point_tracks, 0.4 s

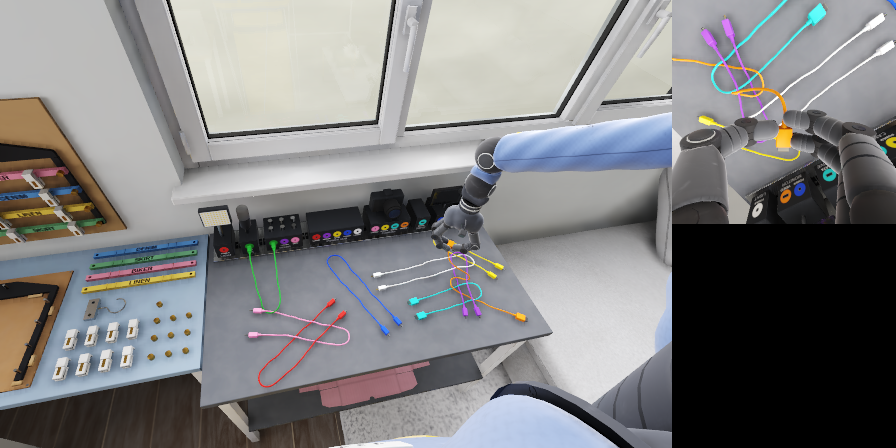R 372 78 1074, -7 70 71, -91 -33 24, 9, tips 0 -18 158, 15 8 160, -15 18 160. Base. Head -16 49. Camera 959, 3 -66 -75
0: (461.1, 220.9, 0.989)
1: (452.9, 248.3, 1.071)
2: (444.3, 245.3, 1.078)
3: (0.000, -0.018, 0.158)
4: (0.015, 0.008, 0.160)
5: (-0.015, 0.018, 0.160)
base: (0.000, 0.000, 0.000)
head: (-0.284, 0.851)

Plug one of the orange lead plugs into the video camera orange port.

0: (429.5, 213.1, 1.046)
1: (422.9, 239.1, 1.129)
2: (417.2, 239.1, 1.127)
3: (0.000, 0.002, 0.145)
4: (0.015, -0.009, 0.149)
5: (-0.015, 0.001, 0.151)
